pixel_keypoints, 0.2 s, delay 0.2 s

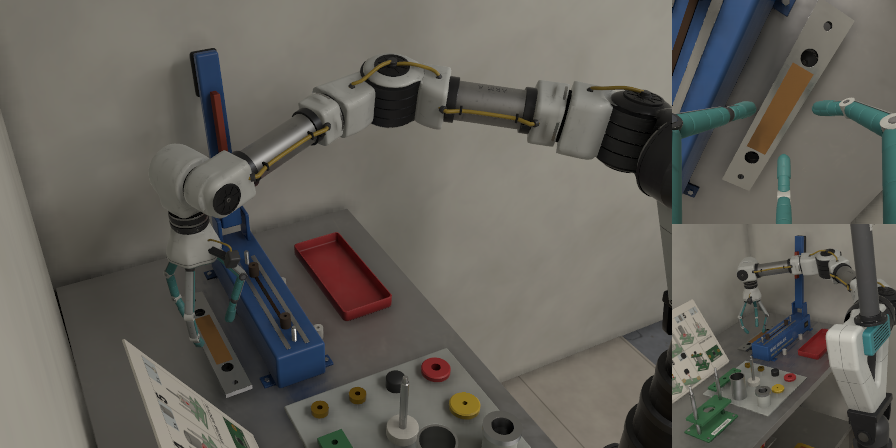R -219 167 1265, 2 82 57, -90 25 -34, 68, tips 0 -40 200, 35 20 199, -35 20 199. Base. Camera 918, -1 -82 -57

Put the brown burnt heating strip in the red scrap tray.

R386514463412596462373612469t500509500i493496500m507496500 B500500500
